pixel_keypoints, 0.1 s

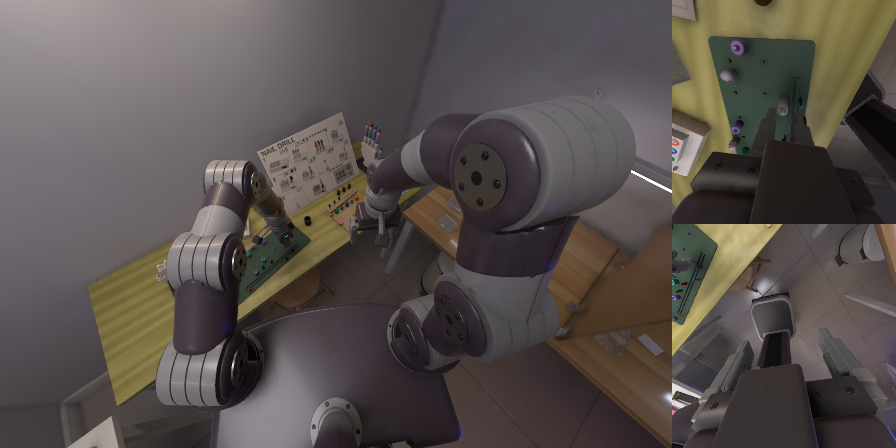R 96 31 644, 0 54 84, 99 -12 8, 94. L -198 67 935, 0 54 84, 62 66 -42, 25. Base. Camera 1674, 0 -54 -84

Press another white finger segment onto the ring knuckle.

R542476500514520500556512500 L442501506 B500500500
